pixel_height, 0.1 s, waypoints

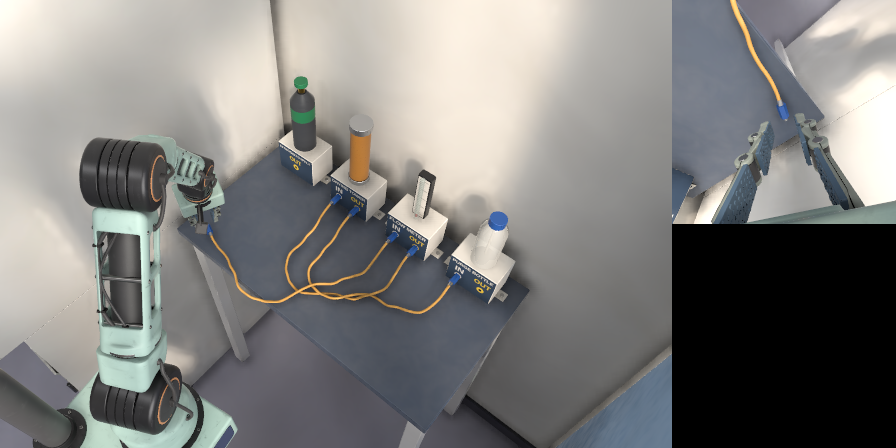R -317 1089 791, -13 95 28, -90 0 -43, 32. Base. Camera 1167, 0 82 58, 100 0 0

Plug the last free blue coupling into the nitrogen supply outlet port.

R205222052500500500500 B500500500
